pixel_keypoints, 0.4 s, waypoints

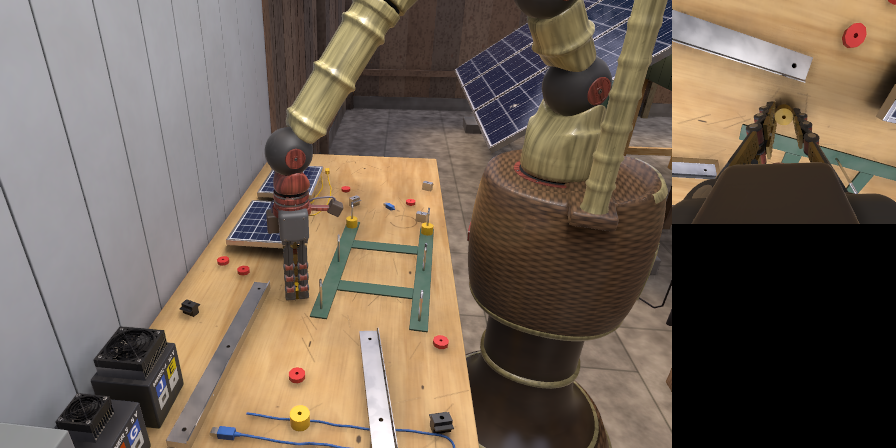R -79 120 955, 0 88 48, -16 -47 87, 26. Base. Camera 584, -1 -88 -47

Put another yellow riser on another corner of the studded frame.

R459453449462547456461532449 B500500500
